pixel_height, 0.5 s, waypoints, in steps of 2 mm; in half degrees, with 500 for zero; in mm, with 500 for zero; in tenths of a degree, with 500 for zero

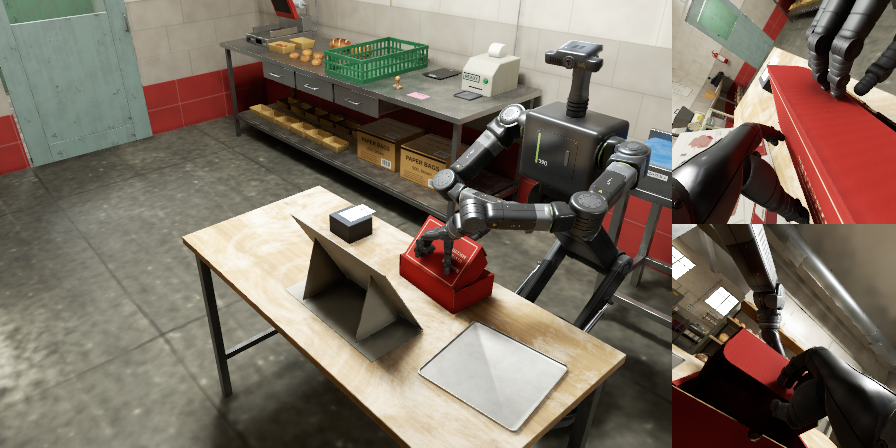R 369 919 1466, -73 51 -47, -43 -86 -27, 24, tips 15 27 124, 21 65 125, 4 67 125, -13 67 121, -28 69 109. L 257 939 1375, -20 97 -14, 57 0 -82, 96, tips 15 11 123, 24 -103 125, 6 -104 125, -10 -40 66, -21 -39 60. Base. Camera 1879, -2 50 86, 100 4 0

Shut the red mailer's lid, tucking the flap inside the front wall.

R464246464515500477501t500500500i500502501m500499500r500499500l500500500 L434262465500500500499t500500500i500507502m500500500r500500499l500500500 B500500500
